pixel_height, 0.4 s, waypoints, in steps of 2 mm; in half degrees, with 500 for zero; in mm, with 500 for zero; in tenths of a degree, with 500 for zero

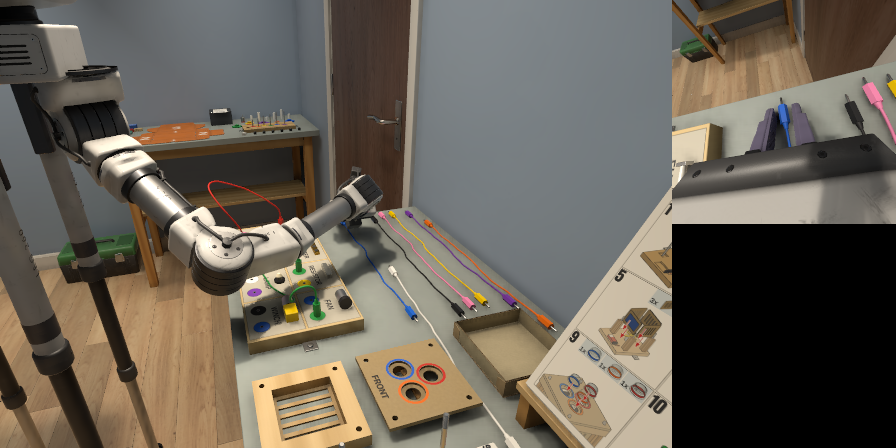R 7 470 1027, -20 62 76, 97 0 26, 23. Base. Camera 1285, -1 43 90, 100 3 0

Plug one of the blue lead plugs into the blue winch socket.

R342218408500500500477
